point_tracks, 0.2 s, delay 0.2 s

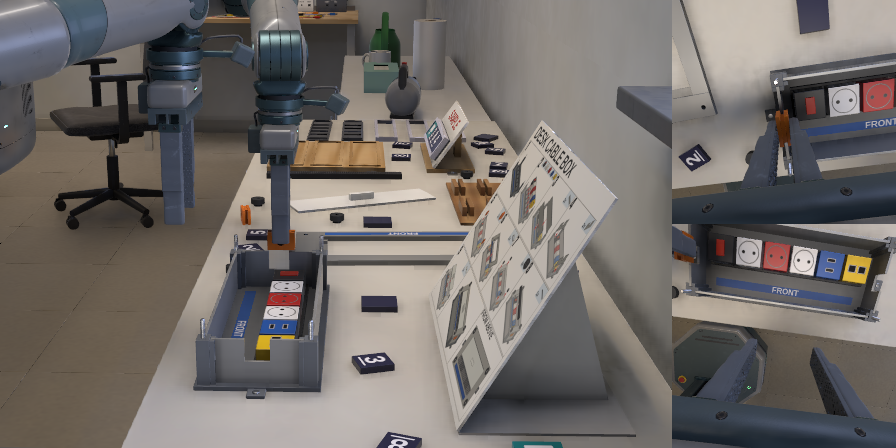R -201 -23 1342, -1 96 28, -3 28 -96, 70. L -81 13 1532, -1 96 28, -2 28 -96, 15. Base. Camera 533, 0 -96 -28
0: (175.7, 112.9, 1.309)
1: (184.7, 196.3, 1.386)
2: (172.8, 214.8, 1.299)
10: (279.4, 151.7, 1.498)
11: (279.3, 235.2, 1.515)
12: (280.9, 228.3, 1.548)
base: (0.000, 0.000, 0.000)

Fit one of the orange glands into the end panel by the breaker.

0: (175.8, 112.7, 1.309)
1: (184.8, 196.3, 1.386)
2: (172.8, 214.6, 1.299)
10: (278.3, 153.0, 1.499)
11: (278.6, 234.9, 1.524)
12: (279.5, 230.9, 1.543)
